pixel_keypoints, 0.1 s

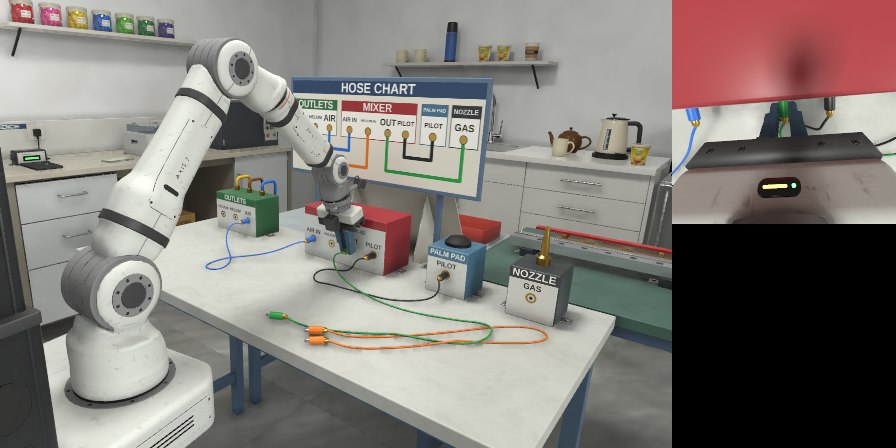R 29 61 1252, 19 85 50, 77 19 -61, 14. Base. Camera 450, 2 -96 -27

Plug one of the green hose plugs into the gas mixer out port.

R505474507510532504516534511 B500500500
